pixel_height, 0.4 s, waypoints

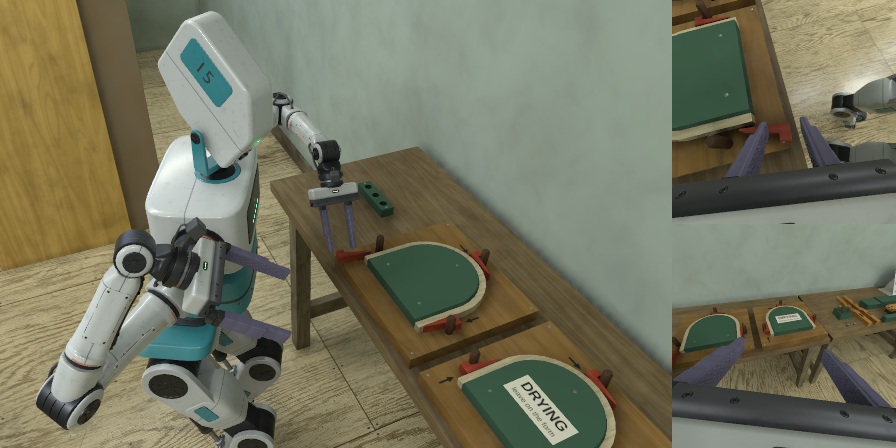R -71 755 729, 86 50 10, 7 8 -99, 128. L 49 1069 1254, 18 84 -52, -94 0 -33, 53. Base. Camera 1157, 2 62 78, 100 -3 0

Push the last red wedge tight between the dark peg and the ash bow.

R280301403 L328246087514501505455 B500500500
